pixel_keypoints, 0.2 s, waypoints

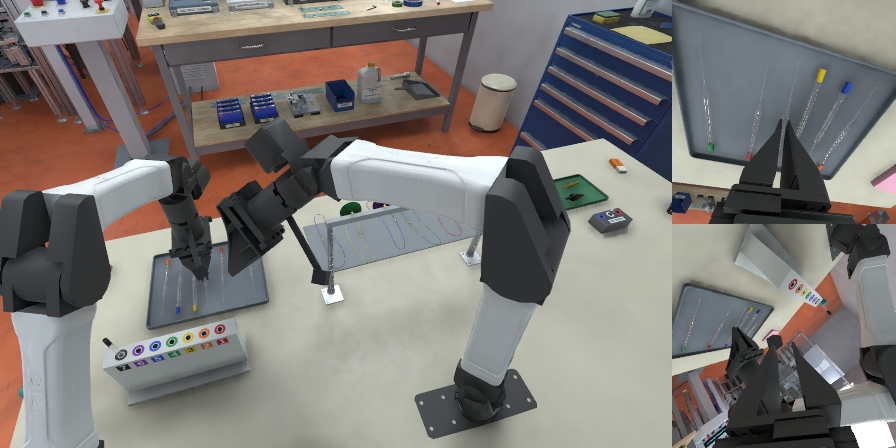R -159 71 579, -78 55 30, -19 24 -95, 22. L -281 110 759, 0 70 72, -95 23 -22, 6. Camera 647, 0 -70 -72

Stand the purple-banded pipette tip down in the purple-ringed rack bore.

R457503500 L348512469361569477370565475
